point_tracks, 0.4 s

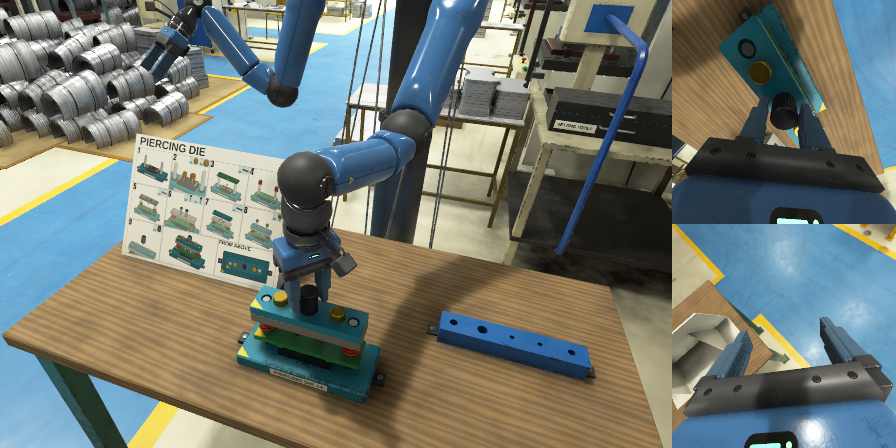R -514 -433 1113, -59 80 4, -60 -47 65, 94. L -47 122 668, -3 82 58, -88 26 -40, 42. Base. Camera 650, 3 -82 -57
0: (175.8, 32.7, 1.109)
1: (157.2, 72.6, 1.076)
2: (145.1, 63.7, 1.150)
10: (305.8, 239.0, 0.598)
11: (290.0, 301.9, 0.655)
12: (323.4, 289.8, 0.680)
base: (0.000, 0.000, 0.000)

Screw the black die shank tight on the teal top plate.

10: (305.6, 239.9, 0.597)
11: (301.8, 310.4, 0.641)
12: (311.0, 284.2, 0.691)
